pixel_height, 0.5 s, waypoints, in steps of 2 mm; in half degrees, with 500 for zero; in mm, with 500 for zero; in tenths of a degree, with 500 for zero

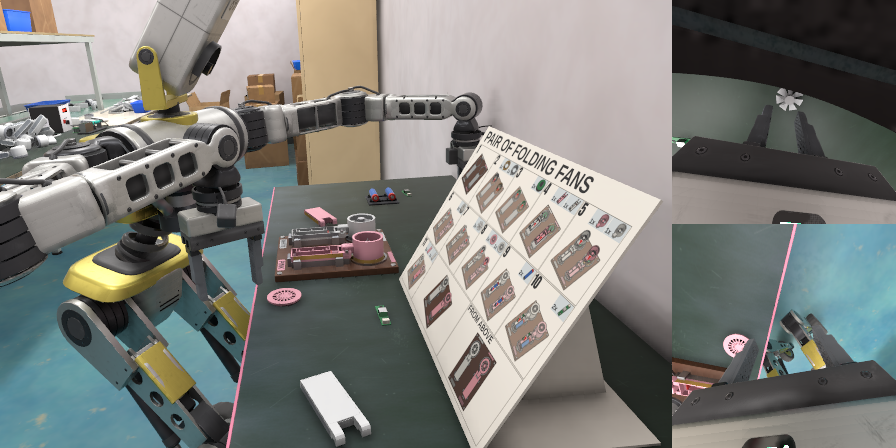R -177 334 705, 0 100 0, -84 0 -54, 76. L 298 365 1224, 1 100 0, 7 0 -100, 32. Base. Camera 1155, -2 33 94, 100 5 0

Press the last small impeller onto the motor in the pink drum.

R229282411500500500500 L466192395501500496500 B500500500
